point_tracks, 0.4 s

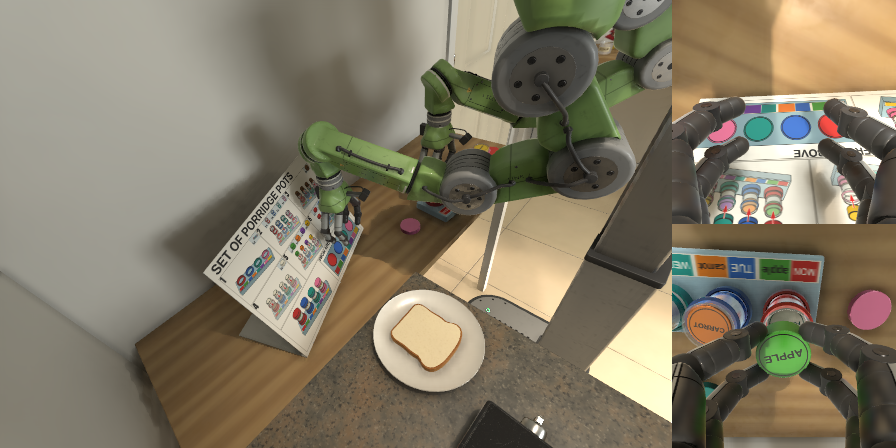R 291 -155 900, 18 72 67, -70 57 -43, 23, tips 19 -20 145, 18 19 146, -18 19 146, -18 -20 146. L 24 15 815, 24 73 64, -42 67 -61, 60, tips 19 38 146, 18 -38 146, -18 -37 146, -18 38 146. Base. Camera 673, -17 -72 -67
0: (437.3, 131.6, 0.819)
1: (439.5, 165.9, 0.909)
2: (431.2, 173.2, 0.891)
3: (0.019, -0.020, 0.145)
4: (0.018, 0.019, 0.146)
5: (-0.018, 0.019, 0.146)
6: (-0.018, -0.020, 0.146)
10: (333.3, 192.4, 0.739)
11: (337.9, 239.4, 0.791)
12: (350.2, 218.7, 0.840)
13: (0.019, 0.038, 0.146)
14: (0.018, -0.038, 0.146)
15: (-0.018, -0.037, 0.146)
16: (-0.018, 0.038, 0.146)
base: (0.000, 0.000, 0.000)

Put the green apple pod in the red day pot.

0: (437.3, 132.8, 0.818)
1: (438.0, 168.5, 0.904)
2: (432.7, 173.2, 0.893)
3: (0.018, -0.012, 0.143)
4: (0.018, 0.008, 0.142)
5: (-0.018, 0.008, 0.142)
6: (-0.018, -0.007, 0.141)
10: (333.4, 192.3, 0.739)
11: (337.9, 239.3, 0.791)
12: (350.2, 218.5, 0.840)
14: (0.018, -0.038, 0.147)
